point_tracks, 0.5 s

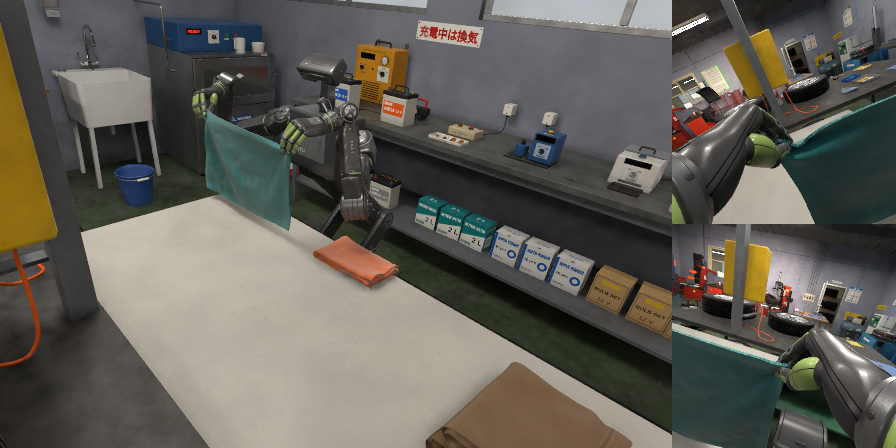R -490 -410 1568, 1 98 -22, -57 -18 -80, 0, tips 17 44 124, 22 55 127, 4 47 125, -12 47 122, -28 49 109. L -155 -238 1297, -64 73 26, 55 19 81, 0, tips 15 -47 121, 21 -55 125, 4 -55 124, -12 -50 122, -27 -52 109. Base. Camera 1549, 8 -88 -47
0: (206.6, 85.2, 1.594)
1: (206.9, 115.0, 1.576)
2: (202.5, 113.0, 1.560)
3: (0.017, 0.044, 0.124)
4: (0.022, 0.055, 0.127)
5: (0.004, 0.047, 0.125)
6: (-0.012, 0.047, 0.122)
7: (-0.028, 0.049, 0.109)
10: (309.1, 115.9, 1.265)
11: (287.2, 147.6, 1.305)
12: (283.1, 145.4, 1.288)
13: (0.015, -0.047, 0.121)
14: (0.021, -0.055, 0.125)
15: (0.004, -0.055, 0.124)
16: (-0.012, -0.050, 0.122)
17: (-0.027, -0.052, 0.109)
base: (0.000, 0.000, 0.000)

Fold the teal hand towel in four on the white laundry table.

0: (204.5, 96.4, 1.606)
1: (204.7, 126.2, 1.588)
2: (200.3, 124.3, 1.572)
3: (0.022, 0.085, 0.096)
4: (0.018, 0.024, 0.111)
5: (0.005, 0.035, 0.118)
10: (303.3, 128.3, 1.279)
11: (283.4, 160.7, 1.315)
12: (279.1, 158.7, 1.299)
13: (0.021, -0.081, 0.099)
14: (0.020, -0.032, 0.113)
15: (0.004, -0.046, 0.119)
16: (-0.012, -0.051, 0.122)
